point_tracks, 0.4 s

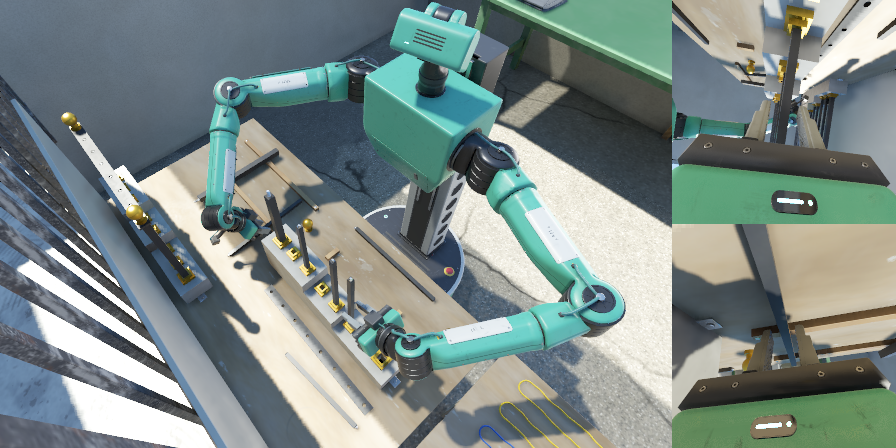R -243 9 1303, 46 12 88, -66 -62 43, 30. L 45 217 971, -55 -26 79, -76 56 -34, 36. Base. Camera 1121, -3 -55 -84
0: (237.5, 221.1, 1.197)
1: (266.3, 230.5, 1.292)
2: (257.6, 221.1, 1.313)
10: (384.6, 334.5, 0.876)
11: (344.6, 317.9, 0.961)
12: (361.3, 303.7, 0.981)
base: (0.000, 0.000, 0.000)

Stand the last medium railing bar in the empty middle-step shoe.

0: (238.5, 223.0, 1.207)
1: (264.4, 229.6, 1.308)
2: (260.9, 225.9, 1.317)
10: (388.7, 338.5, 0.867)
11: (347.9, 321.4, 0.953)
12: (364.7, 306.9, 0.972)
